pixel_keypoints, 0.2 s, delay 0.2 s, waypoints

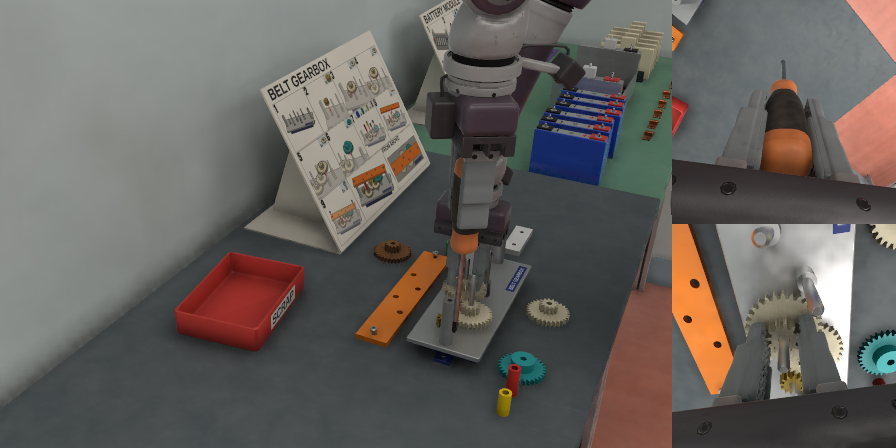R 187 76 1173, -3 88 47, 92 21 -34, 26. L 130 -17 800, -1 88 47, 10 47 -88, 30. Base. Camera 1541, 2 -88 -47

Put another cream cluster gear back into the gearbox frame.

R635476504621584500634589508 L642299500635486505625459495 B501499500
